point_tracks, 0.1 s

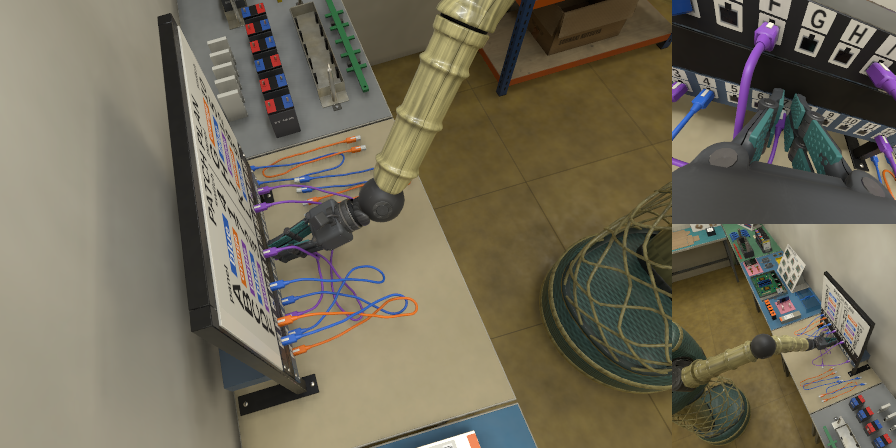R -110 52 905, -85 43 31, -25 -84 47, 12. Base. Camera 1757, -12 -46 -88
0: (331.0, 223.4, 0.868)
1: (283.1, 255.2, 0.898)
2: (280.0, 241.5, 0.913)
base: (0.000, 0.000, 0.000)

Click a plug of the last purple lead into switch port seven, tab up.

0: (330.0, 224.2, 0.872)
1: (281.1, 253.0, 0.902)
2: (279.2, 244.6, 0.911)
